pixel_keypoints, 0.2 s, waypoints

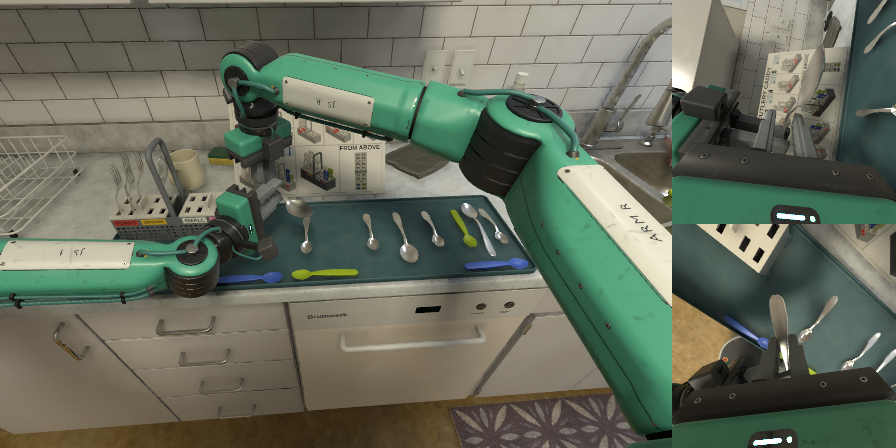R -140 -79 610, -8 70 71, 64 -51 58, 13. L -115 -62 590, 44 -60 67, 1 75 66, 21. Base. Head -3 41. Camera 1445, 0 -75 -66

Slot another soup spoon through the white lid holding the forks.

R422354500423443503433434497 L397507499439456488438443512 B500500500
